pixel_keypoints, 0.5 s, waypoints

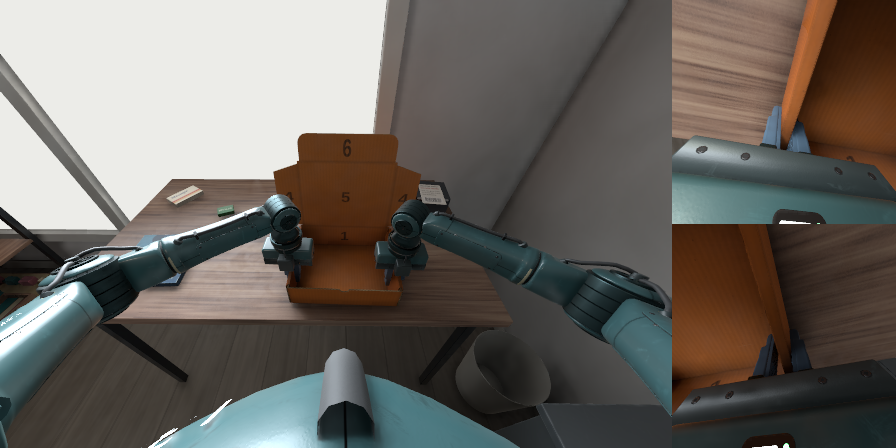R 147 145 611, -1 74 67, 100 3 -2, 17. L -109 136 617, 0 75 66, 100 2 -3, 9. Base. Camera 547, 0 -74 -67

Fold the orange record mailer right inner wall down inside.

R563536502551583502560582502 L450529504461577503453577503 B500500500
